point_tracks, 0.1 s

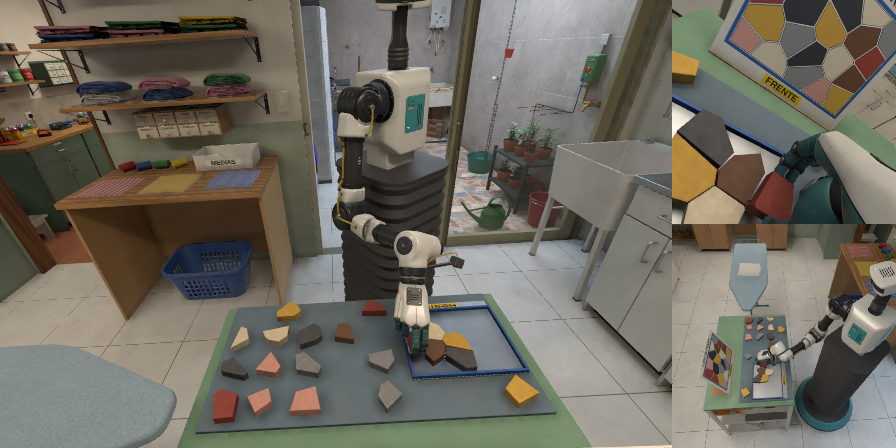R 194 275 740, 6 87 49, -15 50 -85, 40, tips 15 19 124, 24 74 126, 7 74 125, -10 42 56, -22 42 51. Base. Camera 674, -6 -87 -49
0: (419.7, 300.2, 0.680)
1: (414.7, 327.4, 0.766)
2: (416.6, 347.9, 0.714)
3: (0.015, 0.019, 0.124)
4: (0.024, 0.074, 0.126)
5: (0.007, 0.074, 0.125)
6: (-0.010, 0.042, 0.056)
7: (-0.022, 0.042, 0.051)
base: (0.000, 0.000, 0.000)

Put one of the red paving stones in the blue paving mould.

0: (420.6, 302.3, 0.684)
1: (415.7, 331.6, 0.762)
2: (417.1, 347.0, 0.724)
3: (0.015, 0.031, 0.122)
4: (0.023, 0.068, 0.125)
5: (0.006, 0.068, 0.124)
7: (-0.021, 0.041, 0.052)
